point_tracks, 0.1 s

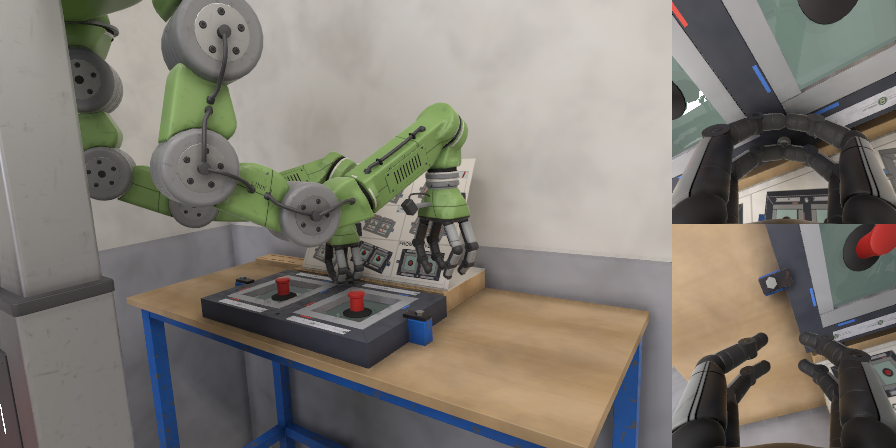R 203 80 872, 7 98 16, -53 -10 84, 34, tips 18 -25 147, 18 25 146, -18 25 147, -18 -25 146. L 19 134 1069, 7 98 16, -34 -13 93, 0, tips 19 7 131, 18 -5 131, -18 -6 129, -18 6 129. Base. Camera 351, -7 -99 -16
0: (441.8, 202.1, 0.853)
1: (454.3, 268.4, 0.850)
2: (433.6, 263.2, 0.895)
3: (0.018, -0.025, 0.147)
4: (0.018, 0.025, 0.146)
5: (-0.018, 0.025, 0.147)
6: (-0.018, -0.025, 0.146)
10: (339.7, 230.2, 1.050)
11: (341.8, 280.6, 1.079)
12: (345.0, 282.7, 1.060)
13: (0.019, 0.007, 0.131)
14: (0.018, -0.005, 0.131)
15: (-0.018, -0.006, 0.129)
16: (-0.018, 0.006, 0.129)
base: (0.000, 0.000, 0.000)

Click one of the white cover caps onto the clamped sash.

0: (441.9, 202.2, 0.853)
1: (454.5, 268.4, 0.850)
2: (433.8, 263.3, 0.895)
3: (0.018, -0.024, 0.147)
4: (0.018, 0.024, 0.146)
6: (-0.018, -0.024, 0.146)
10: (339.8, 233.4, 1.051)
11: (341.5, 283.7, 1.080)
12: (344.7, 285.9, 1.061)
13: (0.019, 0.005, 0.130)
14: (0.018, -0.001, 0.129)
15: (-0.018, -0.003, 0.129)
16: (-0.018, 0.003, 0.129)
